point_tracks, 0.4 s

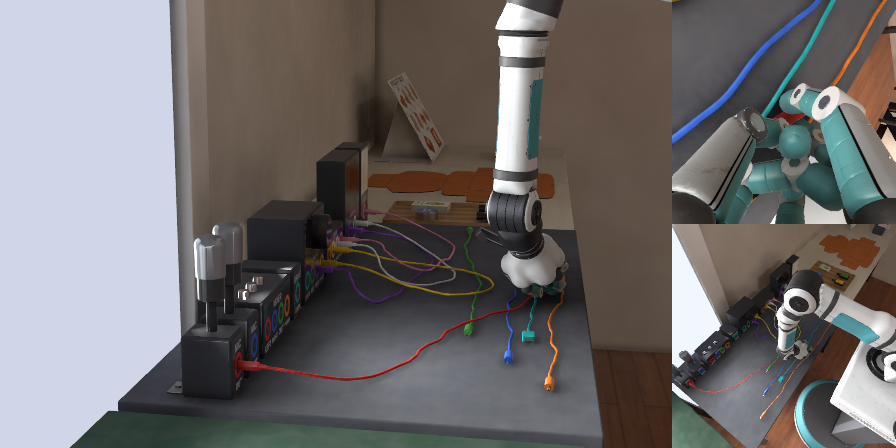R 365 119 1842, 34 56 75, 94 -15 -31, 13, tips 0 13 125, 13 -9 147, 4 12 145, 15 -10 104, 22 8 80. Base. Camera 519, 0 -98 -21
0: (529.5, 254.1, 1.752)
1: (533.9, 292.3, 1.848)
2: (552.9, 289.8, 1.837)
3: (0.000, 0.013, 0.125)
4: (0.013, -0.009, 0.147)
5: (0.004, 0.012, 0.145)
6: (0.015, -0.010, 0.104)
7: (0.022, 0.008, 0.080)
base: (0.000, 0.000, 0.000)

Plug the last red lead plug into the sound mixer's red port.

0: (535.3, 244.7, 1.744)
1: (519.7, 284.9, 1.844)
2: (553.2, 278.2, 1.840)
3: (0.000, 0.033, 0.096)
4: (0.006, -0.001, 0.143)
5: (0.025, 0.017, 0.149)
6: (0.012, -0.017, 0.093)
7: (0.020, 0.007, 0.094)
